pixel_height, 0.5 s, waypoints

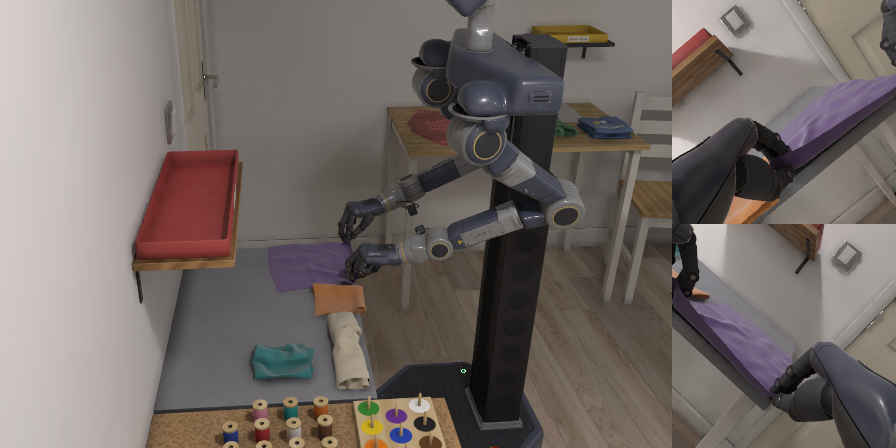R 33 923 1772, -49 86 -18, -80 -52 -30, 0, tips 15 41 125, 24 48 125, 7 50 126, -10 43 56, -22 42 51. L 53 924 1560, -52 85 5, 85 52 -9, 0, tips 17 -46 121, 24 -57 125, 6 -54 124, -10 -43 56, -22 -42 51. Base. Camera 942, 0 44 90, 100 0 0

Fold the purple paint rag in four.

R339229047504488490500t503524490i496489496m497489494r500500500l500500500 L349270036499496488500t500488495i498509496m500506497r500500500l500500500 B500500500
